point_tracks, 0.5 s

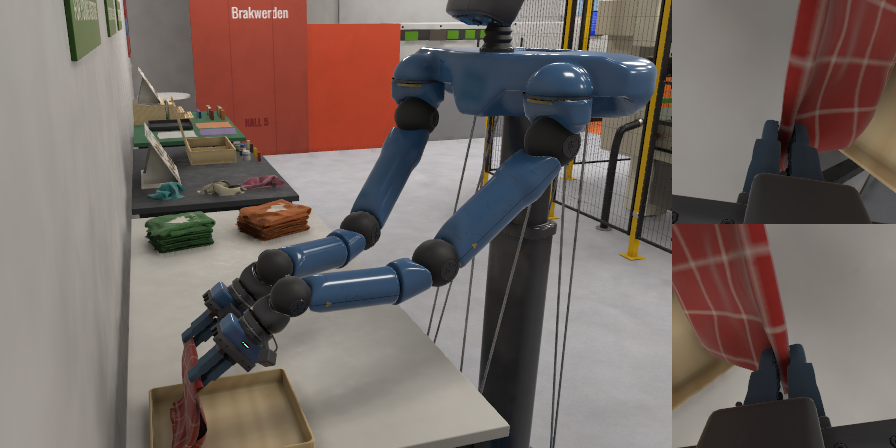R -296 234 1286, -76 65 -3, -58 -70 -42, 11. L -251 280 1150, -75 66 -3, 59 69 42, 11. Base. Camera 800, 0 -95 -31
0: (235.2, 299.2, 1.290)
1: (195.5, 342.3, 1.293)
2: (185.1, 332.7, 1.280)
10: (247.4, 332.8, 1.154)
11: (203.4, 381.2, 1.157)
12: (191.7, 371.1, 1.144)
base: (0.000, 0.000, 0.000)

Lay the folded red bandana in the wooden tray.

0: (244.2, 305.7, 1.300)
1: (206.8, 349.7, 1.305)
2: (197.7, 342.3, 1.294)
10: (258.3, 340.2, 1.165)
11: (216.6, 389.2, 1.170)
12: (206.6, 381.6, 1.159)
